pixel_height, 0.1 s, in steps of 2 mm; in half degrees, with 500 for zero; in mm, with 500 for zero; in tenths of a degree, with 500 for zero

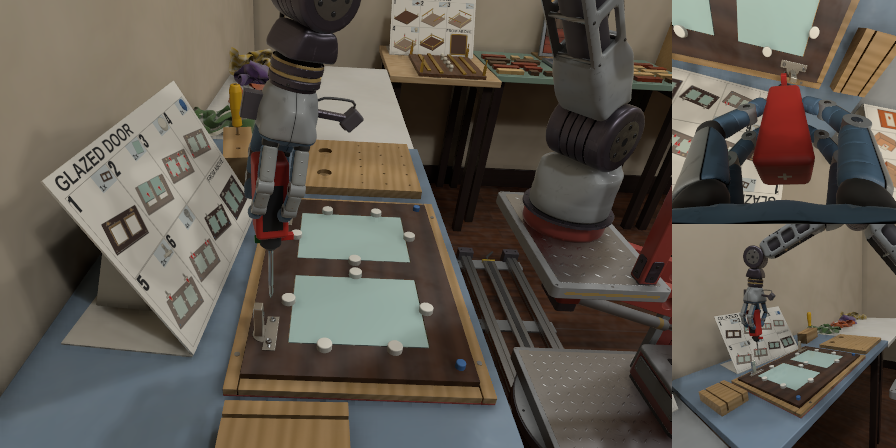R -70 306 546, -20 98 -4, 24 1 -97, 35, tips 18 -25 146, 18 26 146, -18 25 146, -18 -23 146. Base. Camera 1356, 3 53 85, 100 -5 0

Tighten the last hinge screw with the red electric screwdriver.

R267184536500502500485t500529487i501459480m500461481r500538481 B500500500
